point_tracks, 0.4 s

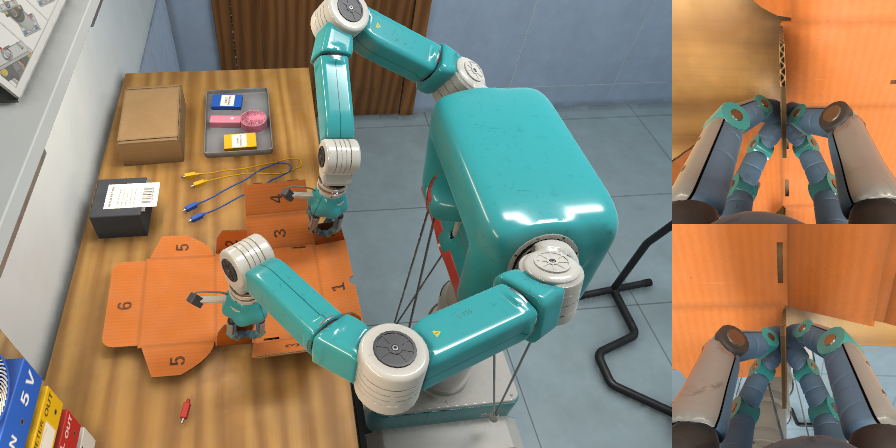R -34 13 1192, -19 67 72, 59 -51 63, 1, tips 0 -7 122, 7 0 122, 0 8 123, -7 0 122. L -172 201 1023, -14 67 73, -79 -52 32, 1, tips 0 7 122, 8 0 123, 0 -8 121, -7 0 122. Base. Camera 958, 3 -66 -75
0: (329.5, 190.3, 1.106)
1: (316.8, 231.5, 1.185)
2: (322.6, 226.6, 1.198)
3: (0.000, -0.007, 0.122)
4: (0.007, 0.000, 0.122)
5: (0.000, 0.008, 0.123)
6: (-0.007, 0.000, 0.122)
10: (245.5, 292.7, 0.935)
11: (240.0, 325.7, 1.026)
12: (248.3, 332.4, 1.020)
13: (0.000, 0.007, 0.122)
14: (0.008, 0.000, 0.123)
15: (0.000, -0.008, 0.121)
16: (-0.007, 0.000, 0.122)
base: (0.000, 0.000, 0.000)

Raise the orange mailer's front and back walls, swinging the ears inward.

0: (306.4, 192.7, 1.100)
1: (309.5, 233.6, 1.185)
2: (315.2, 227.8, 1.195)
3: (0.000, 0.016, 0.104)
4: (-0.025, 0.000, 0.093)
5: (0.000, -0.026, 0.092)
6: (0.026, 0.000, 0.093)
10: (275.0, 292.3, 0.951)
11: (249.6, 323.6, 1.030)
12: (256.9, 330.9, 1.026)
13: (0.000, -0.015, 0.105)
14: (-0.025, 0.000, 0.094)
15: (0.000, 0.023, 0.095)
16: (0.025, 0.000, 0.093)
